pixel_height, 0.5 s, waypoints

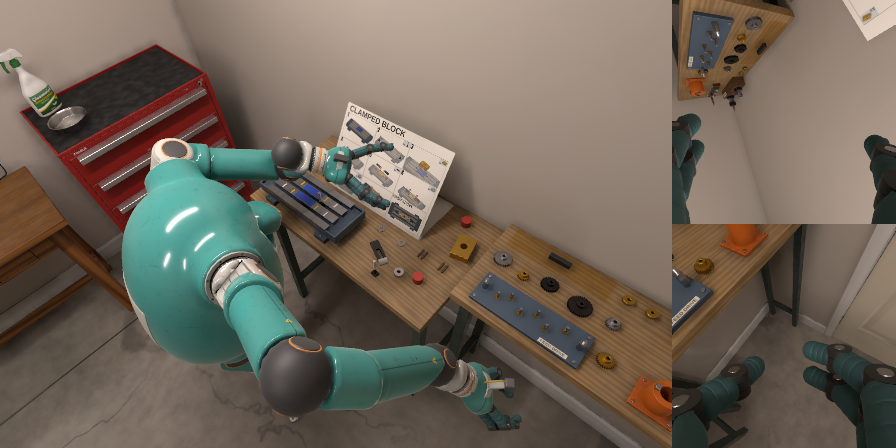R 247 891 222, 66 74 -11, -17 0 -98, 30, tips 0 -24 145, 12 23 147, -12 23 147. L 40 680 685, 93 36 -3, 16 -35 92, 126, tips 0 75 145, 12 -74 147, -12 -74 147. Base. Camera 1066, -9 78 62, 99 11 0

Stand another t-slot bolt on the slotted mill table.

R508404175500500500501i500500500m500500500 L385213297455484548500t500500500 B500500500
